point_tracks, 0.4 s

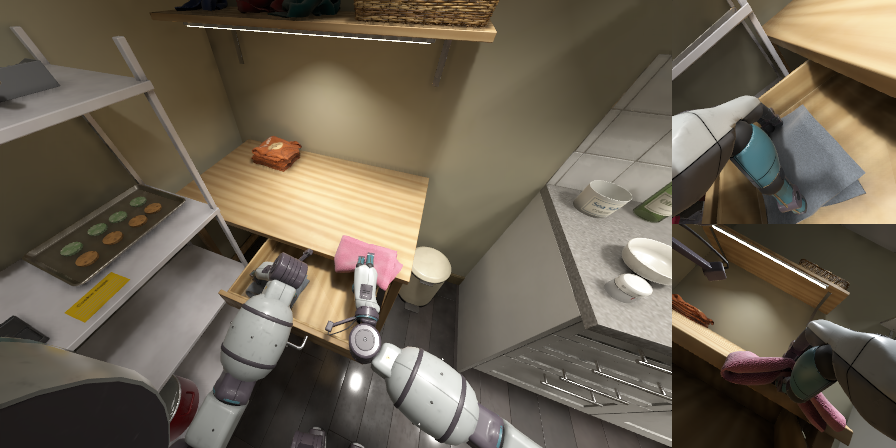R 94 143 763, 14 -22 97, 10 -97 -24, 8, tips 23 47 151, 29 75 155, 6 75 154. L -220 228 830, 2 68 74, 89 32 -32, 119, tips 21 17 150, 30 -131 153, 5 -133 154. Base. Head 12 48. Camera 1506, 0 -67 -74
0: (361.8, 281.8, 0.647)
1: (362.1, 268.7, 0.766)
2: (363.2, 261.3, 0.759)
3: (0.023, 0.047, 0.151)
4: (0.029, 0.075, 0.155)
5: (0.006, 0.075, 0.154)
10: (267.9, 267.4, 0.742)
11: (291.1, 292.6, 0.808)
12: (260.9, 277.1, 0.852)
13: (0.021, 0.017, 0.150)
14: (0.030, -0.131, 0.153)
15: (0.005, -0.133, 0.154)
base: (0.000, 0.000, 0.000)
head: (0.209, 0.837)

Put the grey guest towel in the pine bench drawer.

0: (361.8, 281.8, 0.647)
1: (362.3, 267.7, 0.765)
2: (363.0, 262.3, 0.760)
3: (0.025, 0.068, 0.143)
4: (0.029, 0.056, 0.148)
5: (0.006, 0.066, 0.150)
10: (267.3, 267.5, 0.743)
11: (290.6, 292.6, 0.808)
12: (260.5, 277.1, 0.853)
13: (0.023, 0.013, 0.151)
14: (0.030, -0.127, 0.154)
15: (0.007, -0.136, 0.154)
